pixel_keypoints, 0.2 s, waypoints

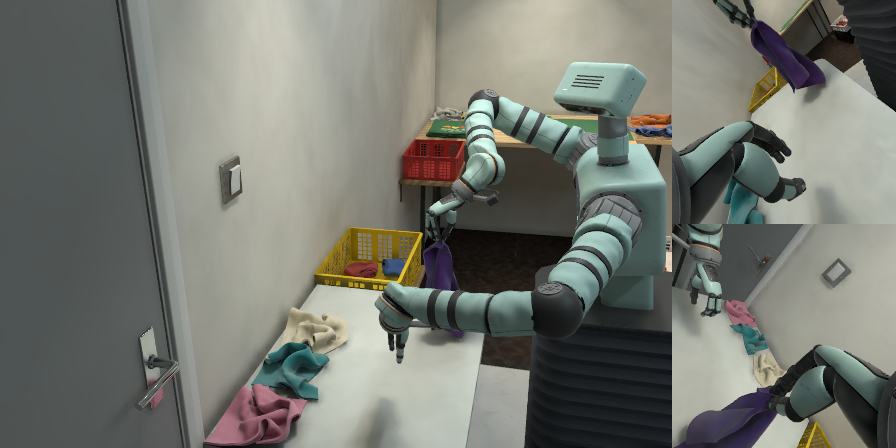R 247 35 1571, -9 94 34, -99 -4 -14, 0, tips 10 25 104, 17 37 103, 6 39 105. L 132 274 1380, 4 92 40, 6 39 -92, 32, tips 13 -17 104, 18 -61 105, 3 -62 105. Base. Camera 997, -3 -93 -36

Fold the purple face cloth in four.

R600462508598531508587530507t505521493i499489495m498492496 L560616500562700498559678502t499500501i500500500m501500500 B500500500
